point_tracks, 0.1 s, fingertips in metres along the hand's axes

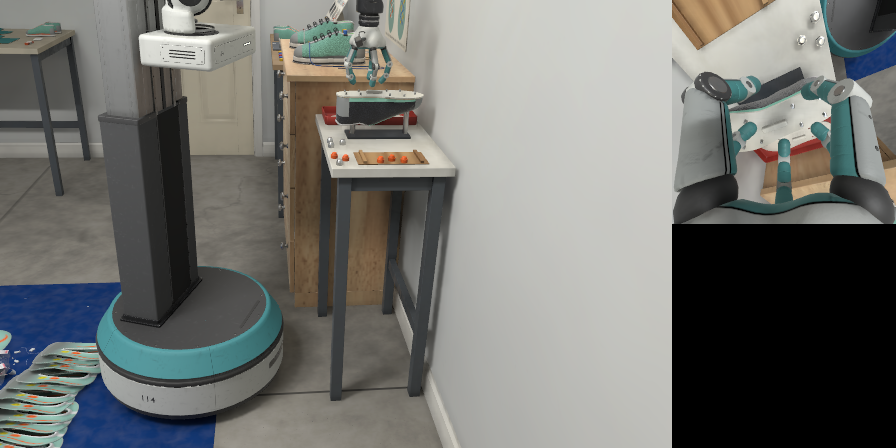R 88 -433 1772, -4 90 43, -31 -42 85, 80, tips 0 -55 147, 43 -14 147, 26 37 147, -26 36 147, -44 -14 147. Camera 1379, 3 -90 -43
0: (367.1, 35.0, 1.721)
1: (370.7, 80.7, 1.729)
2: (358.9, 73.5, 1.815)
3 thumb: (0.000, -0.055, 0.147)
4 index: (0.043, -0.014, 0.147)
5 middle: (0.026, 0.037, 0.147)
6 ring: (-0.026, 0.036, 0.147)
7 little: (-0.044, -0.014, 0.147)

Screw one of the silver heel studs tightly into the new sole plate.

0: (365.1, 35.2, 1.715)
1: (368.5, 80.2, 1.733)
2: (357.4, 74.6, 1.800)
3 thumb: (0.000, -0.044, 0.147)
4 index: (0.032, -0.010, 0.147)
5 middle: (0.019, 0.027, 0.147)
6 ring: (-0.019, 0.027, 0.147)
7 little: (-0.033, -0.010, 0.147)
